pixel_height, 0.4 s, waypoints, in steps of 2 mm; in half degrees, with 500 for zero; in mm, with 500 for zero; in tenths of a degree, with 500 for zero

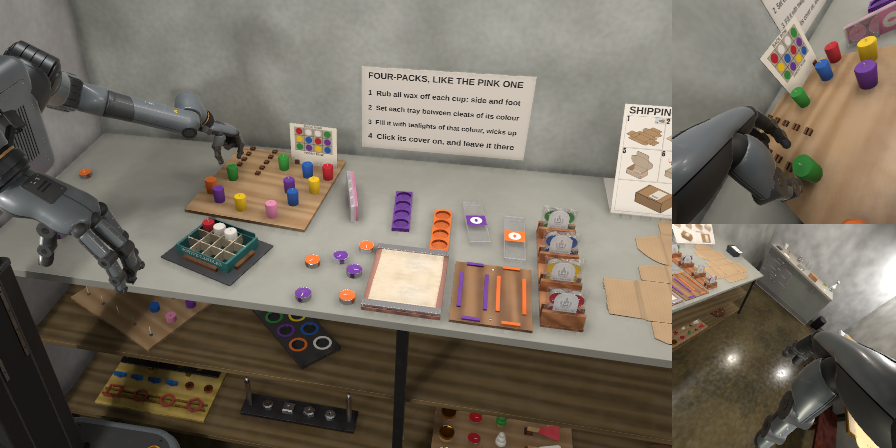R -324 506 635, 0 100 0, 98 0 -19, 96, tips 17 -13 122, 29 106 123, 6 107 125, -18 107 121. L -357 995 1759, -1 100 0, -75 -1 -66, 27, tips 17 -17 124, 26 -76 125, 6 -44 75, -13 -40 66. Base. Camera 1883, -2 58 81, 100 3 0

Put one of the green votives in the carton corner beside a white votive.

R087261689 L230162434501501500500t500498500i500502500m500500500r500500500 B500500500
